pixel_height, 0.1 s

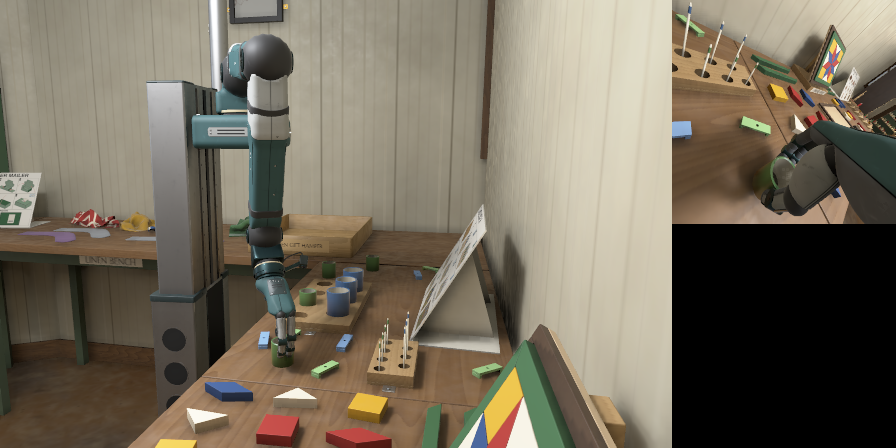R -105 418 973, 0 100 0, 30 0 -96, 38, tips 15 17 124, 21 71 126, 4 71 126. Base. Camera 456, 0 17 99, 100 0 0

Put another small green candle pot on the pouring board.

R283337053500499500485t501523495i500487496m500491497 B500500500
